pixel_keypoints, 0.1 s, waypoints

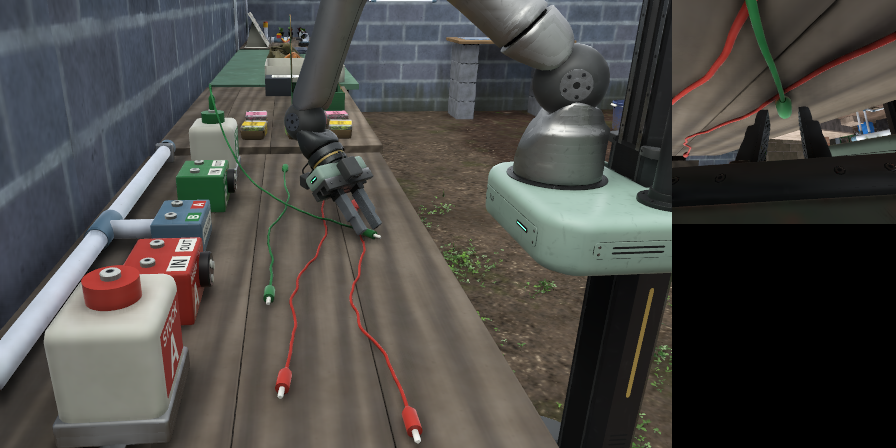R 54 0 1019, 49 84 -21, 71 -25 66, 28. Base. Camera 397, 0 -93 -37

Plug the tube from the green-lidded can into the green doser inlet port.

R500413507525502510541493506 B500499500
